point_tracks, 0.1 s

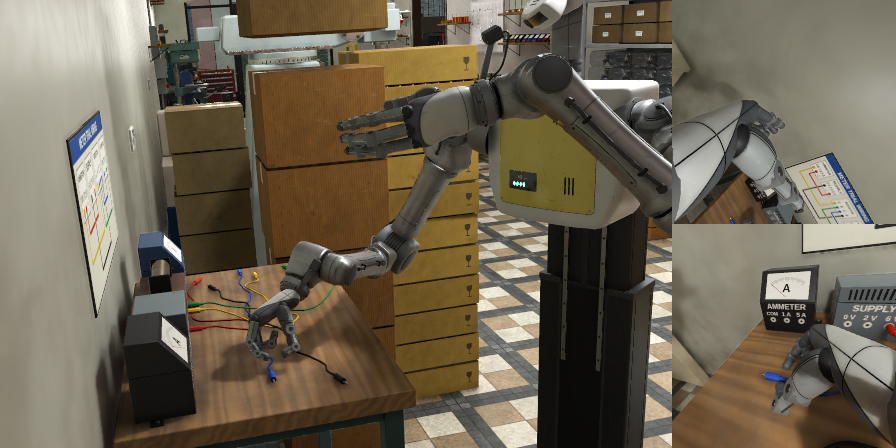R -122 271 1384, 19 90 -39, -97 11 -21, 12, tips 16 31 122, 18 71 124, 7 47 80, -11 44 72. L 50 -158 994, -80 -4 60, 54 -47 69, 104, tips 9 10 133, 25 -112 135, 7 -113 135, -11 -113 131. Base. Camera 656, -6 -96 -27
0: (266.0, 300.6, 1.431)
1: (282.6, 355.3, 1.388)
2: (267.0, 357.7, 1.381)
3: (0.016, 0.031, 0.122)
4: (0.018, 0.071, 0.124)
5: (0.007, 0.047, 0.080)
6: (-0.011, 0.044, 0.072)
10: (442.9, 109.4, 0.922)
11: (389.9, 99.6, 1.037)
12: (346.6, 130.6, 0.951)
13: (0.009, 0.010, 0.133)
14: (0.025, -0.112, 0.135)
15: (0.007, -0.113, 0.135)
16: (-0.011, -0.113, 0.131)
base: (0.000, 0.000, 0.000)

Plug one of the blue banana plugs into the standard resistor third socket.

0: (262.3, 310.7, 1.416)
1: (279.7, 366.2, 1.373)
2: (263.9, 368.8, 1.366)
3: (0.017, 0.031, 0.122)
5: (0.007, 0.047, 0.081)
6: (-0.011, 0.043, 0.072)
10: (442.8, 109.3, 0.922)
11: (389.7, 99.6, 1.037)
12: (346.5, 130.8, 0.951)
